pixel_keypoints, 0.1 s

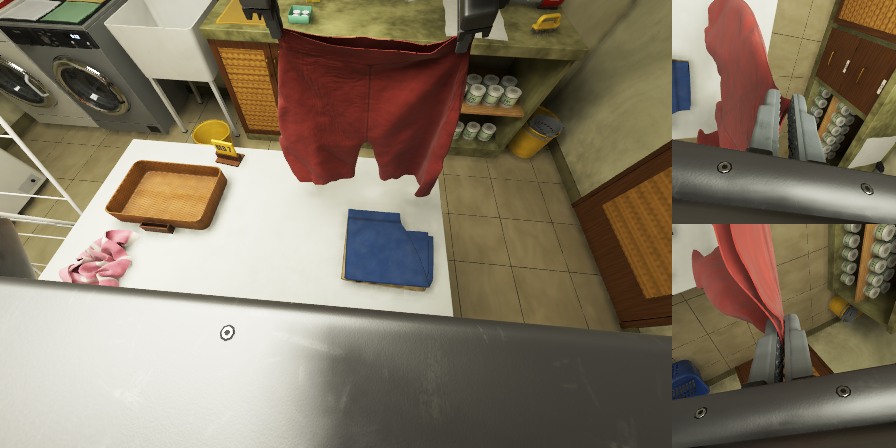R 246 -353 478, 26 7 96, 3 -100 6, 4. L -118 -388 485, 4 6 100, 9 -99 6, 9. Base. Head 5 62. Camera 816, 0 -47 -88

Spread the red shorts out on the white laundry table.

R644138499625238499625216499 L417120502440196501439213502 B500500500 E500500
